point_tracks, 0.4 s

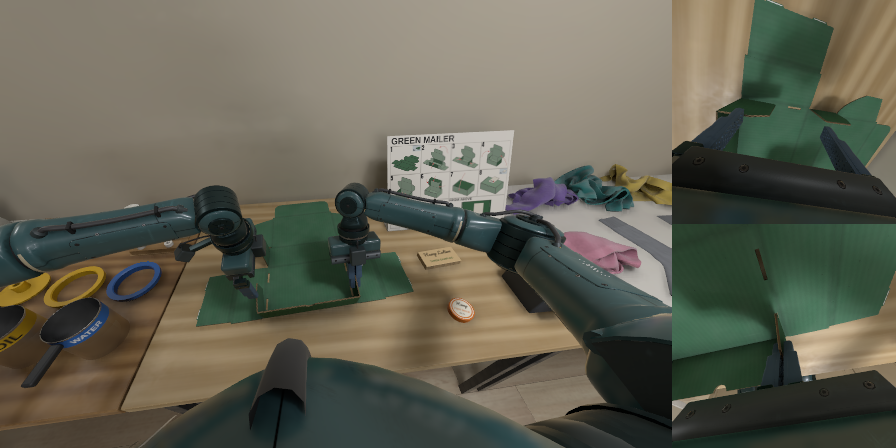R 46 140 547, 6 91 42, 98 -12 13, 2. L -189 104 513, -4 60 80, -17 -79 58, 107. Base. Head -10 43. Camera 536, 0 -73 -68
0: (352.7, 237.0, 0.496)
1: (349.3, 281.0, 0.545)
2: (358.2, 279.6, 0.548)
10: (235.8, 240.3, 0.417)
11: (253.7, 244.7, 0.551)
12: (251.1, 295.6, 0.476)
base: (0.000, 0.000, 0.000)
head: (-0.176, 0.750)

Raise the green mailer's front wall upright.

0: (349.0, 234.2, 0.533)
1: (348.8, 280.5, 0.561)
2: (356.6, 279.2, 0.563)
10: (237.6, 249.4, 0.424)
11: (254.7, 248.5, 0.559)
12: (253.5, 300.1, 0.490)
head: (-0.173, 0.749)
